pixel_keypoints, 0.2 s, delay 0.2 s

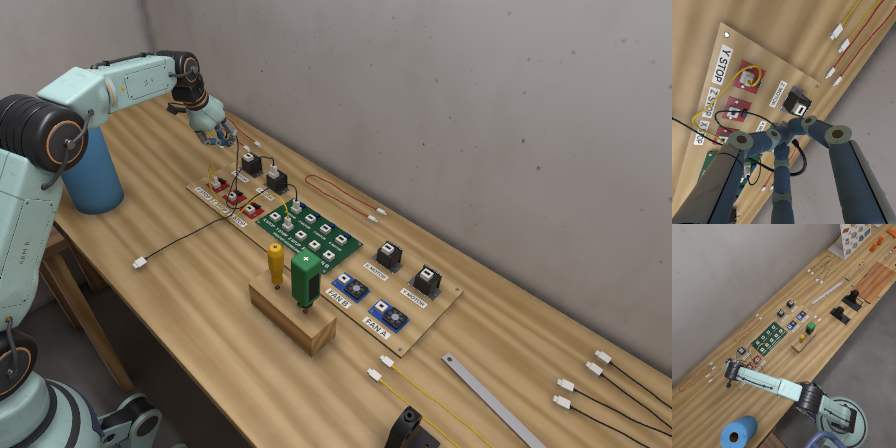R -296 -218 1183, 18 45 87, 67 -70 23, 5, tips 0 -2 144, 15 5 145, -13 4 145. Base. Camera 1679, 4 -73 -69

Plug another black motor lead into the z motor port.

R386339561406381558410373555t500511493i479492489m521491487 B500500500
